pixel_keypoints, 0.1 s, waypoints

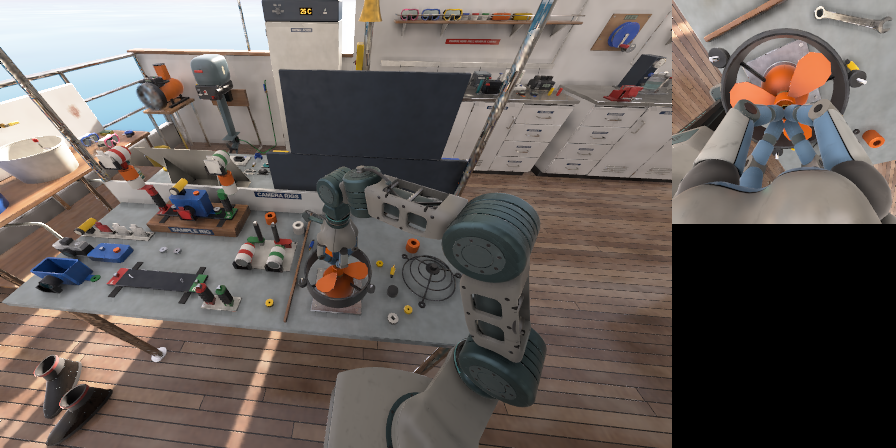R 5 105 670, 1 71 71, 95 -22 21, 7, tips 0 -13 157, 13 0 157, 0 13 158, -13 0 157. Base. Head 9 45. Camera 739, 0 -71 -71

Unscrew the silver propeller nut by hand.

R501510502498550507504552495t500501500i499500500m500500499r500500500 B500500500 E498500
